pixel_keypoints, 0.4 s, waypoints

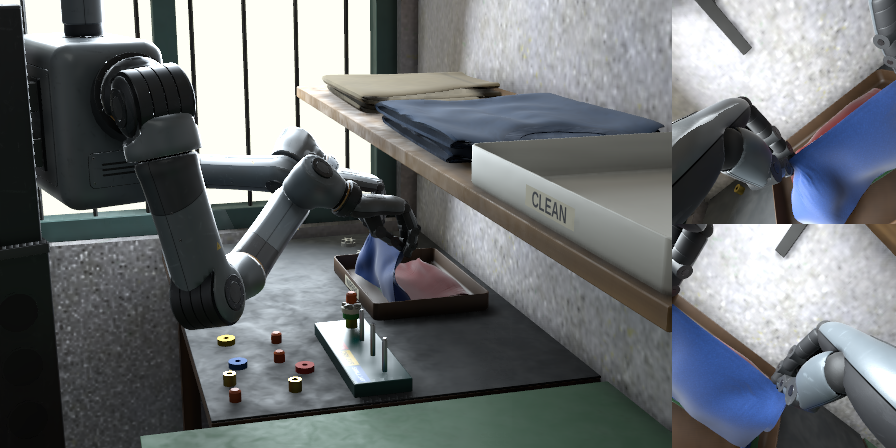R 116 43 1853, 37 86 34, 88 -44 17, 0, tips 17 50 119, 24 54 125, 6 53 124, -13 48 121. L 77 3 2016, 30 91 30, -94 34 -10, 0, tips 14 -41 123, 24 -49 124, 6 -47 123, -13 -48 121. Base. Camera 633, -1 -97 -26

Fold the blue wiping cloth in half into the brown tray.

R542448501560538501570531501t506531478i498472485m500486493r500500500 L524418501535504500545499500t512456470i498530483m500512493r500499500 B500500500
